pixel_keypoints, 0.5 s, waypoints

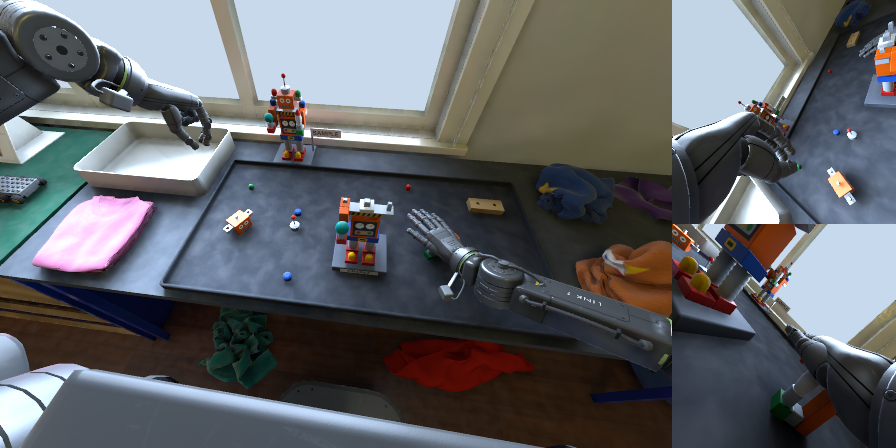R 216 58 634, -18 21 96, -34 -93 14, 25, tips 47 87 63, 22 121 81, 3 129 86, -15 122 82, -33 103 72. L -256 -154 467, 0 61 79, -61 63 -48, 6, tips 13 -30 105, 20 -48 106, 5 -49 105, -8 -34 56, -18 -33 50. Base. Camera 555, 0 -61 -79

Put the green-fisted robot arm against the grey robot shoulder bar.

R623501420593526437587504435t499501500i500500499m500499500r500500500l500499501 L328270497355381495370370501t500500500i500500500m500501500r500500500l501500500 B500500500
